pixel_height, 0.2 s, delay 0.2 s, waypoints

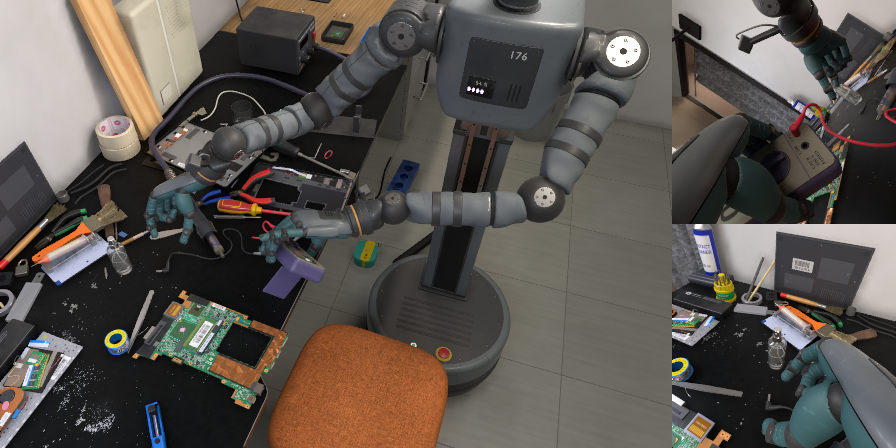R -322 809 708, -12 85 -51, -97 2 26, 30, tips 15 16 124, 15 78 125, 7 43 74, -10 41 66, -21 39 60. L -91 789 636, -60 70 -39, 78 63 -6, 57, tips 20 -8 126, 23 -87 128, 3 -72 130, -12 -74 122, -38 -123 85. Camera 907, 1 74 67, 100 -1 0

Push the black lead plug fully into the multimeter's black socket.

R163250055505505506501t500499500i500501500m500500500r500500500l500500500 L283256117500499500485t500475498i499511501m500508498r500503500l500500500
